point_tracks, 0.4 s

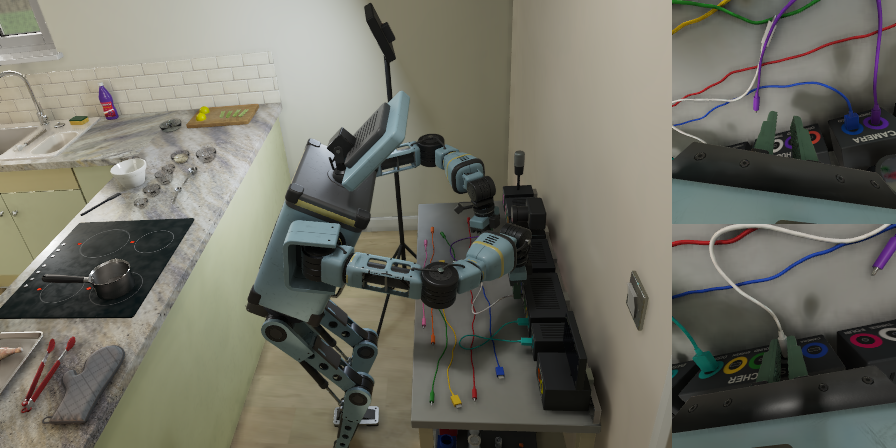R 553 211 1769, 19 83 52, 13 -55 83, 11. L 507 69 1925, 23 87 45, 65 -47 59, 20. Base. Camera 1239, -13 -84 -53
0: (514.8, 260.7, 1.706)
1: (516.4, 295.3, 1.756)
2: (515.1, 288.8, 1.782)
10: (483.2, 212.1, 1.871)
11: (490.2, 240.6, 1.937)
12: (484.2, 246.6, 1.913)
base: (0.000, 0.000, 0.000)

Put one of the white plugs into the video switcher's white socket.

0: (514.6, 260.5, 1.707)
1: (516.3, 296.8, 1.751)
2: (514.3, 287.2, 1.788)
10: (483.0, 212.2, 1.871)
11: (490.0, 240.7, 1.936)
12: (484.0, 246.7, 1.913)
